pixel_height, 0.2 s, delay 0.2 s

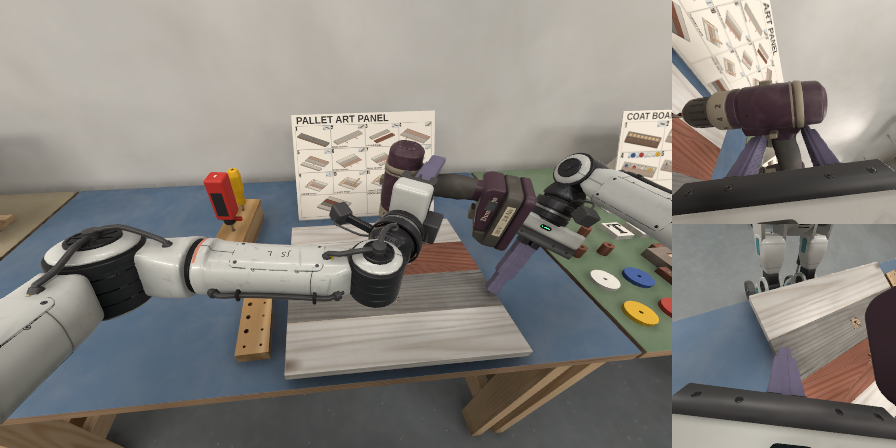R 333 464 350, -41 87 -29, -85 -24 48, 0. L 174 251 425, 50 3 87, 2 -100 3, 59. Base. Head 0 40. Camera 516, 0 64 77, 100 0 0

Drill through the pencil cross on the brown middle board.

R492286048500500500500 L428182256498500498490 B500500500 E500500
